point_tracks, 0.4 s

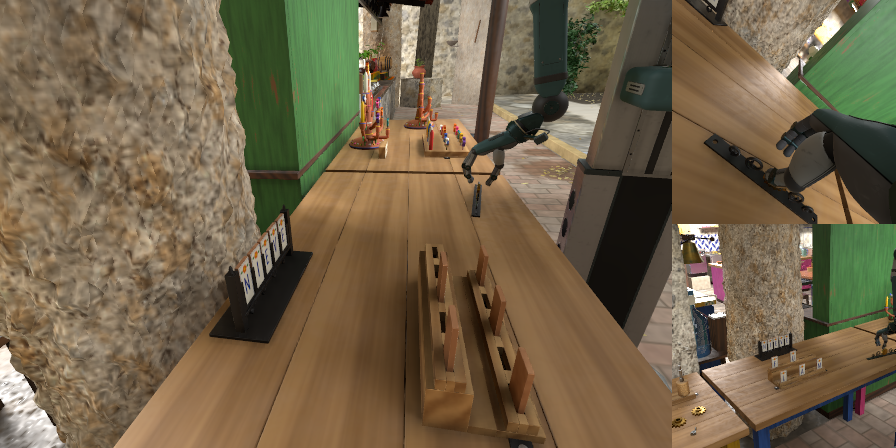R 401 -124 963, -4 88 47, -92 -22 32, 31, tips 16 24 124, 22 70 125, 5 69 125. Base. Camera 387, -4 -90 -43
0: (490.0, 135.5, 0.907)
1: (488.7, 180.1, 0.955)
2: (469.5, 176.9, 0.971)
3: (0.016, 0.024, 0.124)
4: (0.022, 0.070, 0.125)
5: (0.005, 0.069, 0.125)
base: (0.000, 0.000, 0.000)

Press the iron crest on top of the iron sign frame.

0: (490.1, 135.5, 0.906)
1: (488.8, 180.2, 0.955)
2: (469.6, 177.0, 0.971)
4: (0.022, 0.071, 0.125)
base: (-0.042, 0.000, -0.004)
